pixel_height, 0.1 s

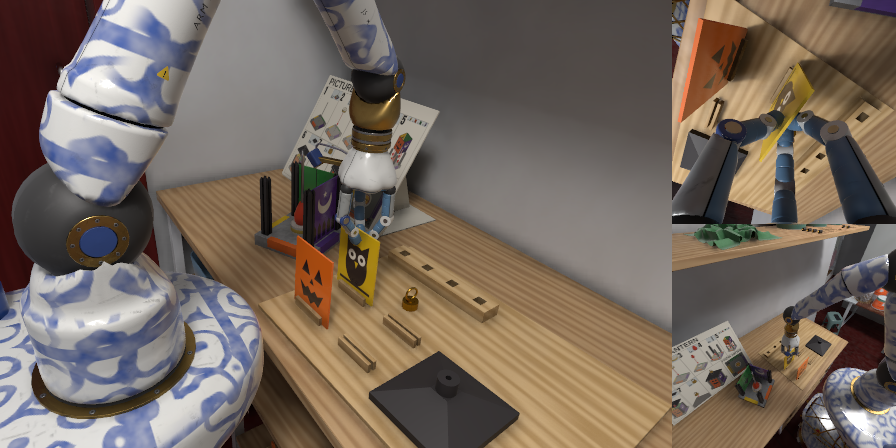R 57 369 670, -3 100 -2, 80 4 60, 0, tips 0 -8 147, 6 5 146, -6 5 146. Base. Camera 496, 2 46 89, 100 -5 0

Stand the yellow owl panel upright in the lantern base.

R360214162500505500511t500518490i482486486m519486485 B500500500
